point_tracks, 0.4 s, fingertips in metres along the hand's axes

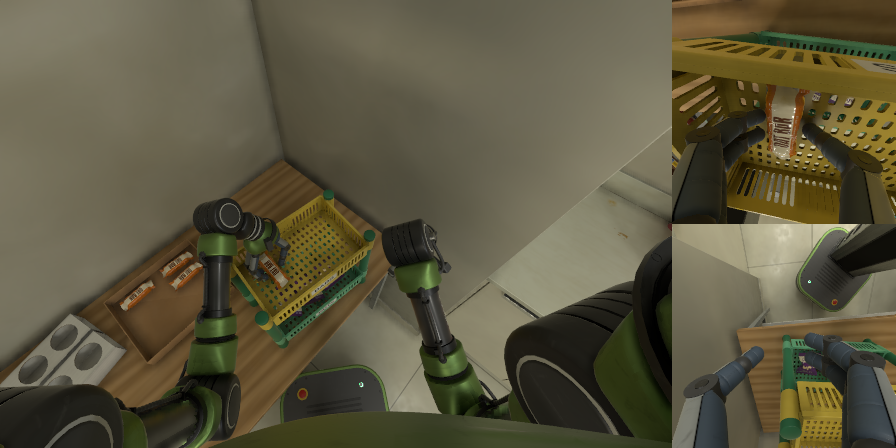R 175 102 755, 0 51 86, -67 64 -38, 44, tips 0 -31 146, 12 30 146, -12 30 147. L -169 114 803, 7 72 69, 76 -48 43, 40, tips 0 29 145, 12 -28 147, -12 -28 146. Base. Camera 1021, 0 -51 -86
0: (416.3, 242.0, 0.652)
1: (412.8, 255.3, 0.767)
2: (397.7, 273.1, 0.743)
3 thumb: (0.000, -0.031, 0.146)
4 index: (0.012, 0.030, 0.146)
5 middle: (-0.012, 0.030, 0.147)
10: (259.9, 234.5, 0.720)
11: (280.5, 260.1, 0.816)
12: (261.0, 272.4, 0.790)
13 thumb: (0.000, 0.029, 0.145)
14 index: (0.012, -0.028, 0.147)
15 middle: (-0.012, -0.028, 0.146)
base: (0.000, 0.000, 0.000)

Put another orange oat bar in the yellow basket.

0: (416.3, 242.1, 0.652)
1: (412.8, 255.3, 0.767)
2: (397.7, 273.1, 0.743)
3 thumb: (0.000, -0.032, 0.146)
4 index: (0.012, 0.031, 0.147)
10: (258.6, 231.7, 0.708)
11: (280.0, 257.6, 0.804)
12: (259.4, 270.7, 0.778)
13 thumb: (0.000, 0.030, 0.145)
14 index: (0.012, -0.028, 0.146)
15 middle: (-0.012, -0.029, 0.146)
